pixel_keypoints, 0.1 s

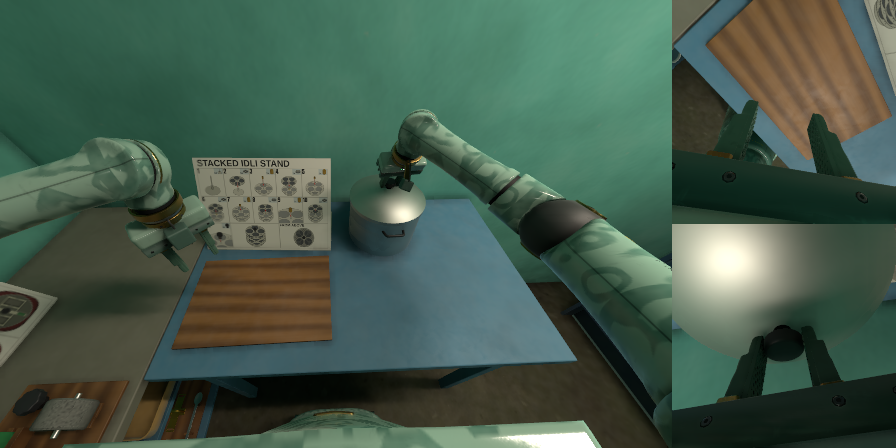R 159 -123 661, -6 33 94, -99 11 -10, 35. L -282 66 458, 0 68 74, 72 -51 47, 50. Base. Head -2 47. Camera 624, 0 -68 -73

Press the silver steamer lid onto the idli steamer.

R565404513559440509545442511 L331485502379532501344562501 B500500500
